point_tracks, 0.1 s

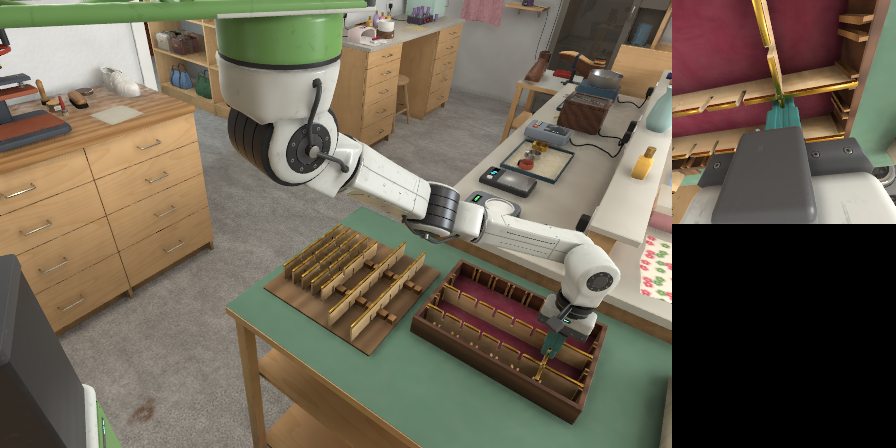R 471 276 929, -9 84 54, 79 39 -47, 5. Base. Camera 1616, 4 -81 -59
0: (569.8, 308.6, 0.865)
1: (542.8, 345.3, 0.935)
2: (554.6, 351.3, 0.923)
base: (0.000, 0.000, 0.000)

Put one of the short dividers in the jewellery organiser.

0: (569.5, 309.2, 0.865)
1: (540.1, 344.5, 0.938)
2: (557.0, 353.2, 0.921)
